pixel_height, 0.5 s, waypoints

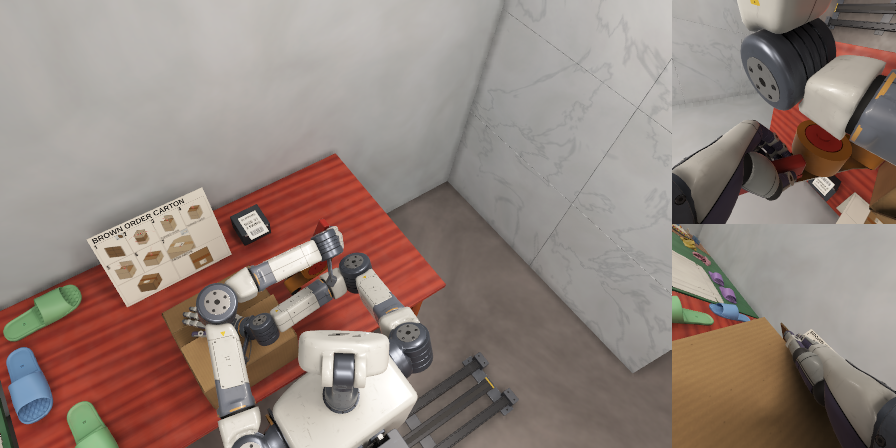R -351 1505 593, -39 91 12, -87 -41 28, 29, tips 54 104 74, 27 145 96, 5 153 102, -18 145 97, -39 120 88. L -34 1333 809, -59 70 39, -79 -42 -44, 16, tips 15 -30 124, 19 -61 126, 3 -60 125, -13 -59 122, -28 -57 109. Base. Camera 1724, 1 83 56, 100 -2 0

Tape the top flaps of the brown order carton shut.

R219344158500500499501t501499500i500499500m500499501r500500500l500502497 L311260322493500511485t497468486i500519492m500507498r500504499l502502499 B500500500
